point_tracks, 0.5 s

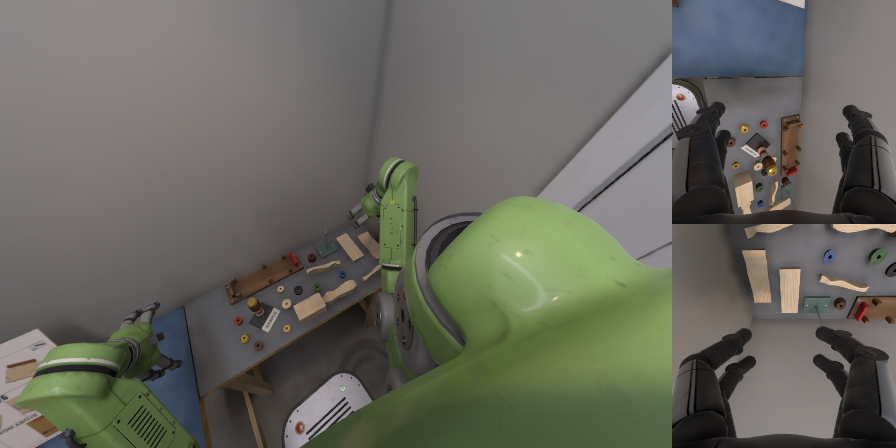R 101 -28 755, -17 32 93, -85 42 -30, 71, tips 18 -44 147, 18 44 146, -18 43 146, -18 -44 146. L -419 269 526, -31 27 91, -44 -89 11, 126, tips 18 74 147, 18 -74 147, -18 -74 147, -18 74 147. Base. Camera 835, 0 -64 -77
0: (377.4, 199.8, 0.643)
1: (375.8, 209.1, 0.768)
2: (353.8, 220.3, 0.741)
3: (0.018, -0.044, 0.147)
4: (0.018, 0.044, 0.146)
5: (-0.018, 0.043, 0.146)
6: (-0.018, -0.044, 0.146)
10: (129.2, 350.6, 0.416)
11: (145.6, 308.7, 0.534)
12: (167.5, 367.8, 0.517)
13: (0.018, 0.074, 0.147)
14: (0.018, -0.074, 0.147)
15: (-0.018, -0.074, 0.147)
16: (-0.018, 0.074, 0.147)
base: (0.000, 0.000, 0.000)

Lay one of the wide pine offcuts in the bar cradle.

0: (374.9, 211.3, 0.682)
1: (373.8, 218.4, 0.808)
2: (352.8, 229.3, 0.780)
4: (0.018, 0.044, 0.147)
5: (-0.018, 0.044, 0.147)
6: (-0.018, -0.044, 0.147)
10: (146.9, 354.7, 0.455)
11: (158.6, 314.8, 0.573)
12: (179.4, 369.9, 0.556)
